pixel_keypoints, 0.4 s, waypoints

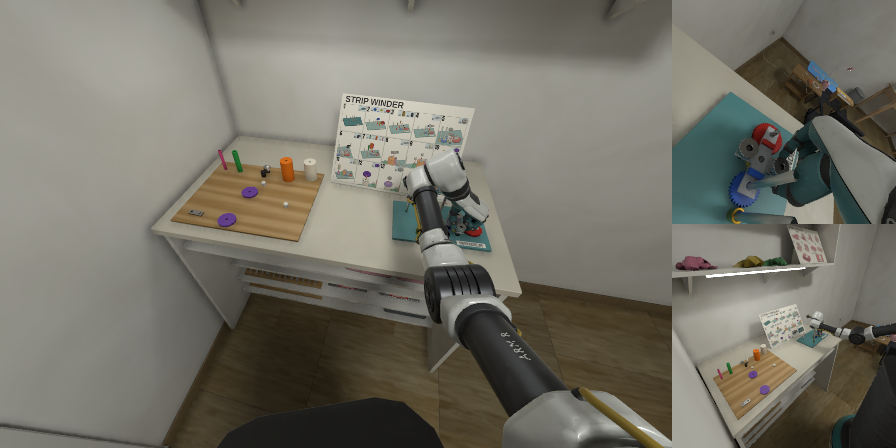R 363 6 754, -1 69 73, 98 15 -13, 13, tips 14 27 124, 15 66 126, 7 45 63, -10 41 57, -21 41 51. Base. Head -8 43. Camera 598, 1 -69 -72

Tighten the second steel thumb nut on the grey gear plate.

R641452497620505483629496510t500497500i500502500m500498506r500499504l500498503 B500500500
